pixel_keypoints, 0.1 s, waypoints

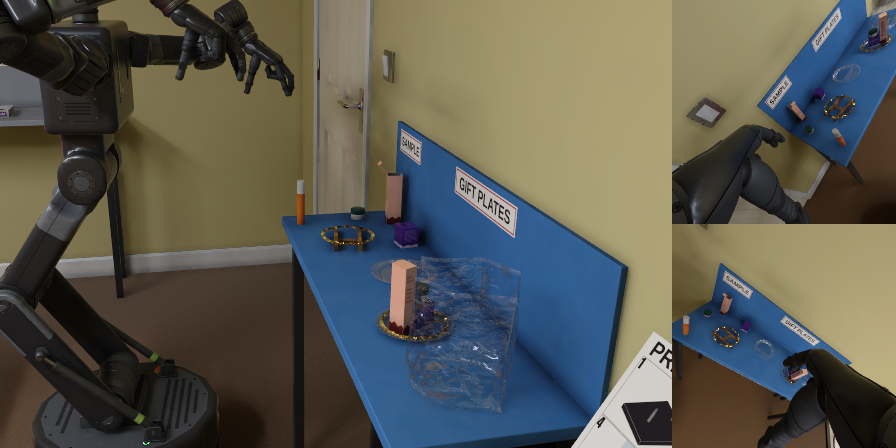R -251 -298 1423, -1 95 32, 99 -3 11, 96, tips 15 -12 123, 24 105 124, 6 106 125, -10 40 66, -22 39 60. L -187 -366 1960, -1 94 33, -97 -8 21, 96, tips 15 12 123, 23 -106 124, 6 -106 125, -10 -40 66, -22 -39 60. Base. Camera 648, 1 -94 -33

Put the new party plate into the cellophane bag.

R373184496346278497404278497t500500500i499500500m500500500r500500501l500500500 L431234498412300498452302498t500500500i500500500m500500500r500500500l500500502 B541424514
